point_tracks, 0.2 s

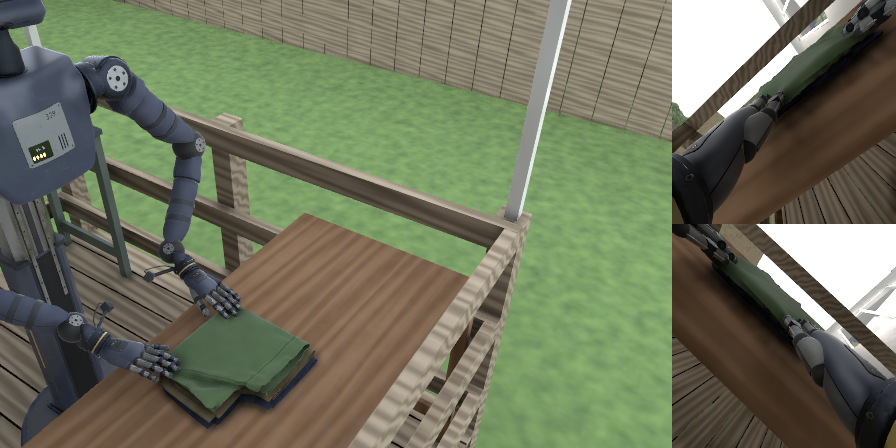R -470 381 1568, 38 80 46, 89 -18 -42, 30, tips 56 104 74, 27 143 97, 4 154 101, -18 145 97, -39 123 85. L -344 260 1735, 30 90 33, -70 -3 72, 30, tips 56 -104 74, 27 -143 96, 4 -154 102, -18 -145 97, -40 -123 85. Base. Camera 1224, 2 -81 -59
0: (123.9, 339.5, 1.514)
1: (141.9, 374.3, 1.579)
2: (156.9, 372.7, 1.558)
3: (0.056, 0.104, 0.074)
4: (0.027, 0.143, 0.097)
5: (0.004, 0.154, 0.101)
6: (-0.018, 0.145, 0.097)
7: (-0.039, 0.123, 0.085)
10: (196.1, 278.8, 1.696)
11: (207.2, 314.7, 1.753)
12: (217.1, 317.1, 1.718)
13: (0.056, -0.104, 0.074)
14: (0.027, -0.143, 0.096)
15: (0.004, -0.154, 0.102)
16: (-0.018, -0.145, 0.097)
17: (-0.040, -0.123, 0.085)
base: (0.000, 0.000, 0.000)

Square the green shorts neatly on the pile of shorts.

0: (122.6, 339.8, 1.518)
1: (142.2, 374.3, 1.580)
2: (152.8, 373.3, 1.566)
3: (0.056, 0.104, 0.075)
4: (0.027, 0.141, 0.100)
5: (0.005, 0.148, 0.108)
6: (-0.017, 0.145, 0.098)
7: (-0.040, 0.123, 0.086)
10: (194.9, 278.7, 1.700)
11: (207.0, 314.7, 1.753)
12: (213.9, 316.6, 1.728)
14: (0.027, -0.139, 0.101)
15: (0.005, -0.147, 0.109)
